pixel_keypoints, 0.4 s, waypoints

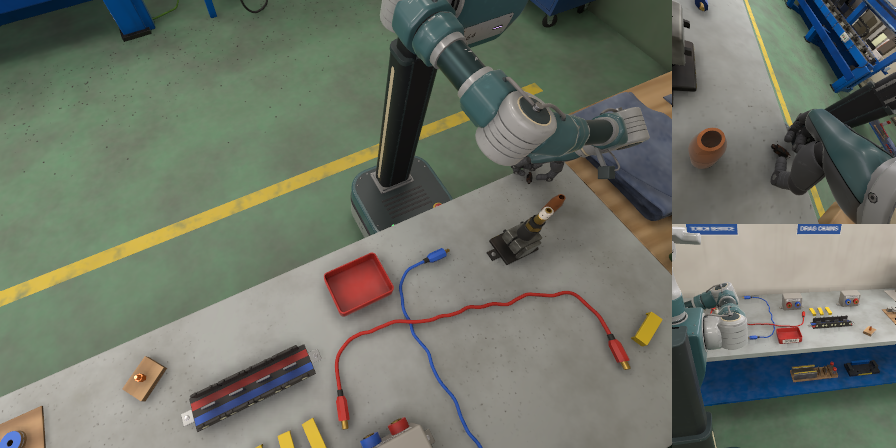R 501 -122 924, 3 46 89, -95 -27 17, 14, tips 17 26 107, 17 67 108, 6 43 74, -10 40 66, -21 39 59. Base. Camera 1608, -3 -46 -89

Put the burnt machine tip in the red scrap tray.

R711389513696435511680429513t500500500i500500499m500500500r500500500l500500499 B500500500
